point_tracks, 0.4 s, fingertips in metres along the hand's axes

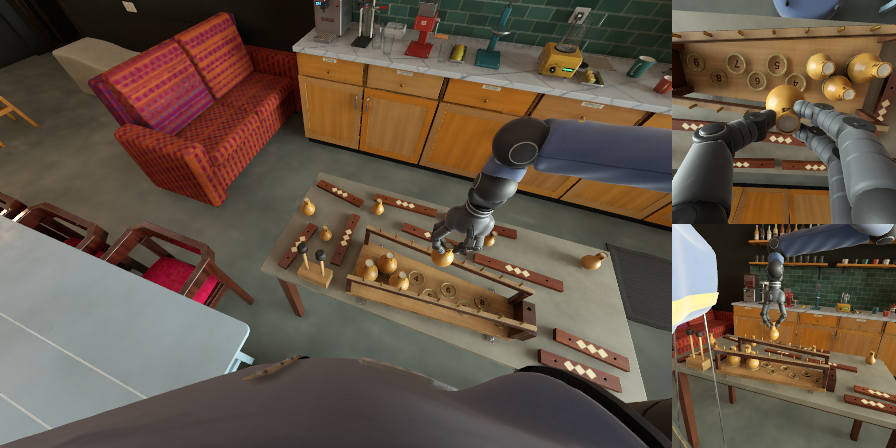R 339 68 750, 1 57 82, -93 -30 22, 17, tips 0 -19 176, 15 21 178, -15 19 178. Base. Camera 932, 0 -57 -82
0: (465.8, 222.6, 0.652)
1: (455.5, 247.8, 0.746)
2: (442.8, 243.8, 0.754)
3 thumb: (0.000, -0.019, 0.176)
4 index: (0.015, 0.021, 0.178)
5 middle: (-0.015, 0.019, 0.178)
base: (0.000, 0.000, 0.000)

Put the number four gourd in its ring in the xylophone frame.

0: (444.1, 235.8, 0.716)
1: (434.5, 256.6, 0.812)
2: (427.7, 254.3, 0.817)
3 thumb: (0.000, -0.008, 0.172)
4 index: (0.015, 0.013, 0.175)
5 middle: (-0.015, 0.010, 0.175)
base: (0.000, 0.000, 0.001)
